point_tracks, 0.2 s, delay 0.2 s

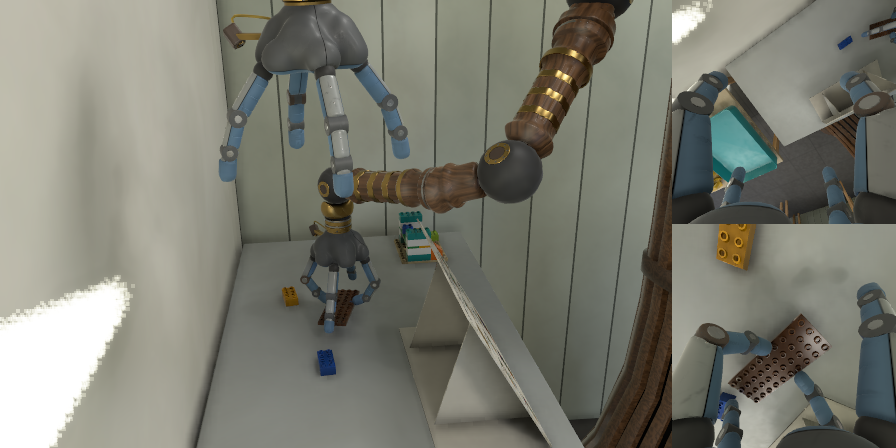R 13 178 1521, 4 93 36, 97 4 -22, 52, tips 0 -36 168, 128 0 171, 0 35 167, -128 0 172. L -23 -82 808, 5 93 37, -29 -34 90, 195, tips 0 110 179, 110 0 179, 0 -110 179, -110 0 179. Camera 769, -5 -93 -37
0: (338.5, 252.6, 1.477)
1: (325.4, 299.0, 1.529)
2: (355.8, 301.1, 1.513)
3: (0.000, -0.036, 0.168)
4: (0.128, 0.000, 0.171)
5: (0.000, 0.035, 0.167)
6: (-0.128, 0.000, 0.172)
10: (310.1, 56.2, 0.764)
11: (295.8, 136.5, 0.904)
12: (341.9, 180.6, 0.711)
13: (0.000, 0.110, 0.179)
14: (0.110, 0.000, 0.179)
15: (0.000, -0.110, 0.179)
16: (-0.110, 0.000, 0.179)

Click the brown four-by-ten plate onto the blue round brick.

0: (346.7, 236.4, 1.489)
1: (337.5, 281.9, 1.545)
2: (359.8, 285.9, 1.520)
3: (0.000, -0.029, 0.164)
4: (0.120, 0.000, 0.175)
5: (0.000, 0.025, 0.161)
6: (-0.130, 0.000, 0.171)
10: (310.0, 56.2, 0.764)
11: (295.7, 136.5, 0.904)
12: (341.7, 180.6, 0.711)
